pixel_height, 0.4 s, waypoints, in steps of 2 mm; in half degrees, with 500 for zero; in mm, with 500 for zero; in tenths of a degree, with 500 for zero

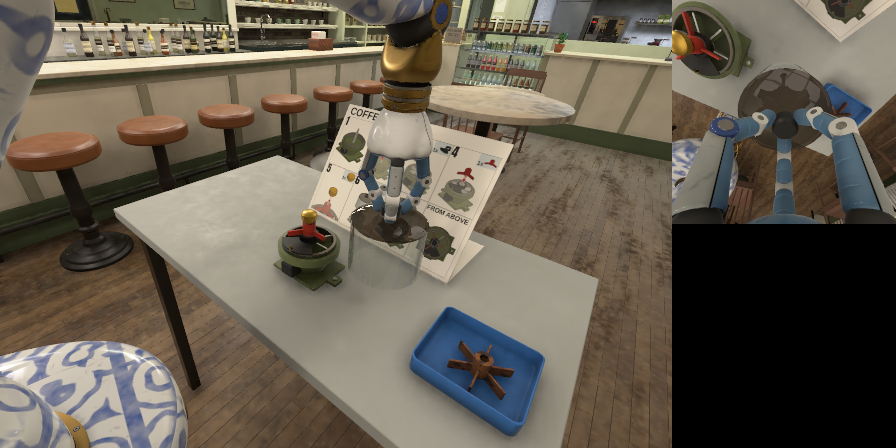R 94 244 442, 1 100 1, 76 0 -65, 24, tips 0 -19 147, 18 11 147, -17 10 146. Base. Camera 1280, 2 53 85, 100 -4 0

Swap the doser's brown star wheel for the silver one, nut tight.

R351160544500500500485t500520490i476485485m522487486 B500500500
